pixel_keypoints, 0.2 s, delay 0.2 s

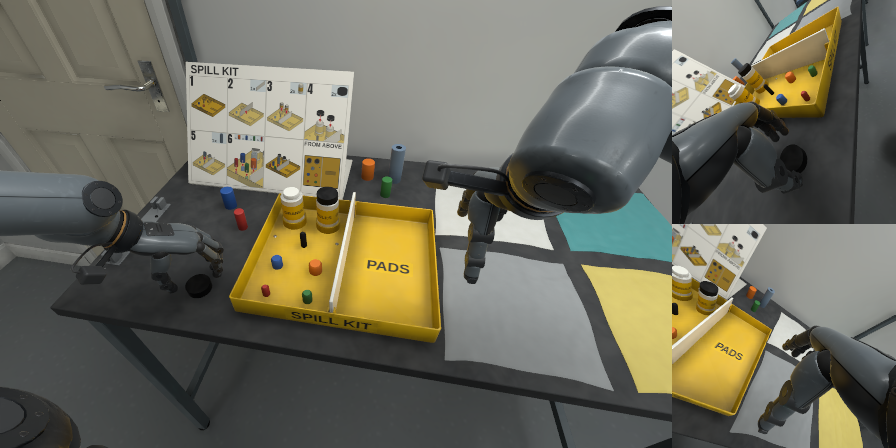R 180 19 424, 0 73 69, 30 -66 69, 96, tips 17 -13 122, 29 106 123, 6 107 125, -18 107 121. L -262 97 590, 0 73 69, -84 38 -40, 61, tips 17 -8 123, 27 -85 125, 6 -86 124, -16 -85 121. Base. Head 17 43. Camera 519, 0 -73 -69

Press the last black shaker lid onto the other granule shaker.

R667403499 L337514512338595512379568508t500500500i500500500m500500500r500500500 B500500500
